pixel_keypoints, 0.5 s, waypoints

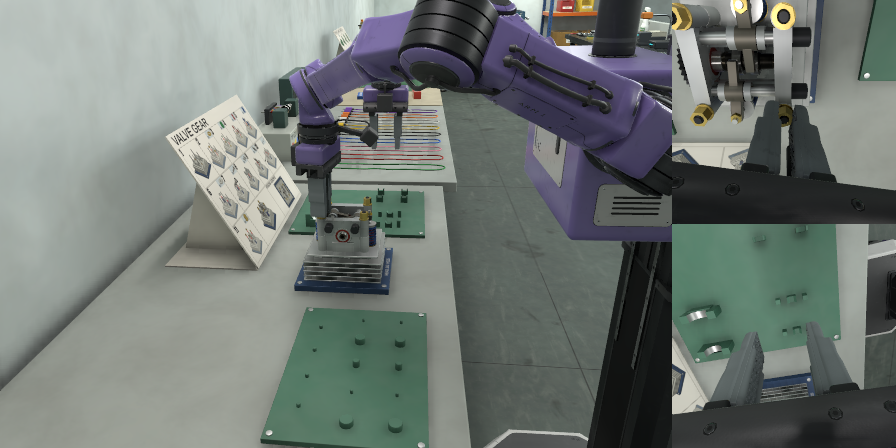R 111 -181 1243, 3 92 40, 99 3 -15, 40. L -27 -29 993, 2 92 39, -32 38 -87, 12. Base. Camera 496, -3 -92 -39

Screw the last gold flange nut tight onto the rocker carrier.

R549296500535377500562378500 L482376499477475515492475485 B500500500
